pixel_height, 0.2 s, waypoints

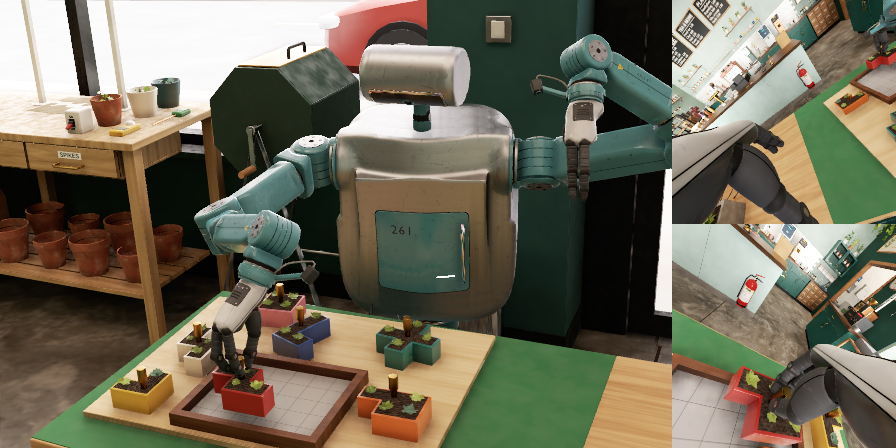R -199 742 1299, 0 100 -3, -72 -2 -70, 6, tips 15 36 124, 25 56 126, 6 59 125. L 388 517 1485, 0 100 -1, 20 1 98, 96, tips 15 12 123, 21 -106 124, 4 -106 125. Base. Camera 861, -2 36 93, 100 6 0

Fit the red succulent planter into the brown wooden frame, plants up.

R240365117500500500494t503519493i497489496m500492496 L574180344 B500500500
